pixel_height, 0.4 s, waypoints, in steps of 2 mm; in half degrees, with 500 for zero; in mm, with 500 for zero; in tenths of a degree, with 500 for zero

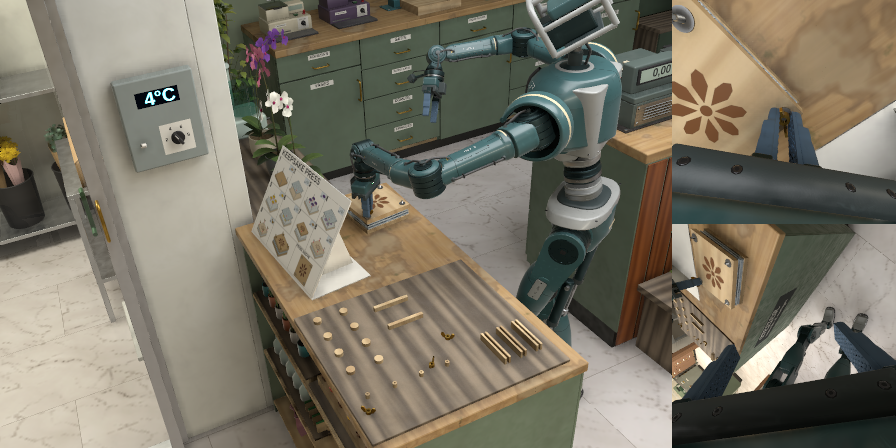R 239 964 2149, -18 82 -55, 30 57 76, 110. L 3 1100 1778, 0 100 0, -44 0 -90, 12. Base. Camera 2034, -5 54 84, 100 9 0

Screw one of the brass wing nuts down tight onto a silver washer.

R429115535 L367210467500600501489 B500500500
